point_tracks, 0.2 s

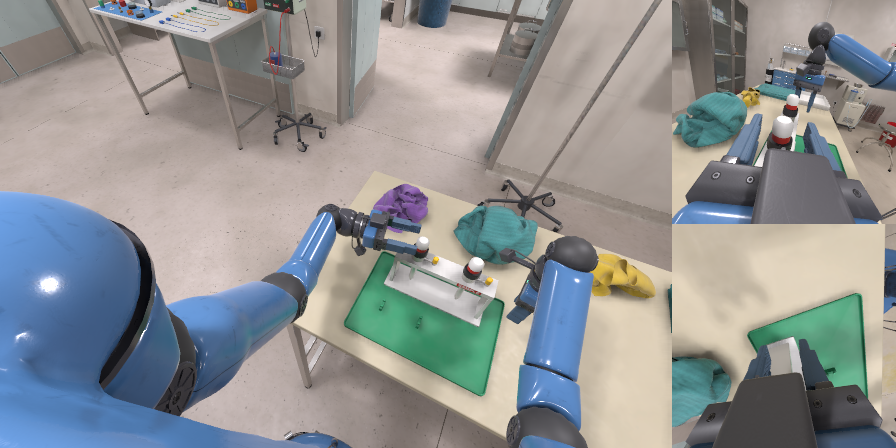R 432 202 770, 0 64 77, -62 60 -51, 42. L 197 37 823, 95 23 -20, -31 73 -61, 60. Base. Camera 867, 0 -64 -77
0: (542.4, 283.0, 0.678)
1: (521.6, 298.8, 0.786)
2: (513.0, 318.0, 0.755)
10: (366.8, 226.5, 0.846)
11: (410.2, 250.1, 0.798)
12: (415.3, 226.0, 0.847)
base: (0.000, 0.000, 0.000)

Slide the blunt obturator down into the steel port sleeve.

0: (542.3, 283.0, 0.678)
1: (521.5, 298.7, 0.785)
2: (512.9, 318.0, 0.754)
10: (354.9, 222.4, 0.848)
11: (397.5, 245.7, 0.800)
12: (403.3, 221.9, 0.849)
